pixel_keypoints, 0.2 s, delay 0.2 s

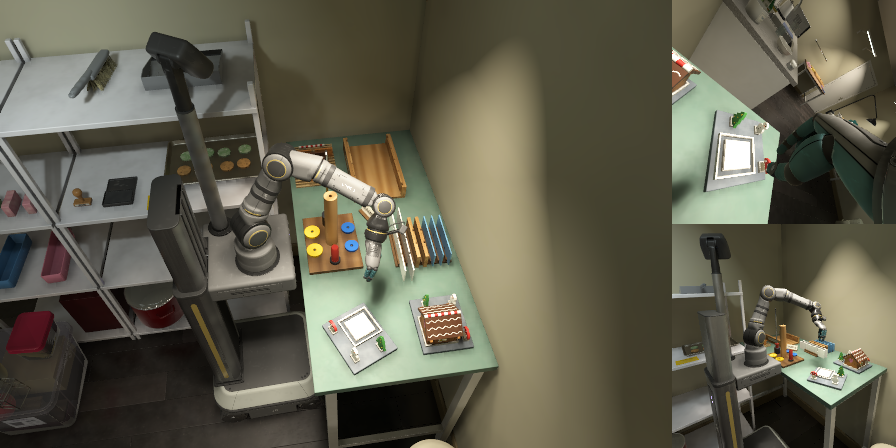R 98 151 1422, -15 67 72, -19 70 -69, 7, tips 13 25 104, 13 53 105, 5 36 62. Base. Camera 2243, -1 -64 -77

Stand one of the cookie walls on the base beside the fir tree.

R545476548535515540538522546t500500500i500501500m500500499
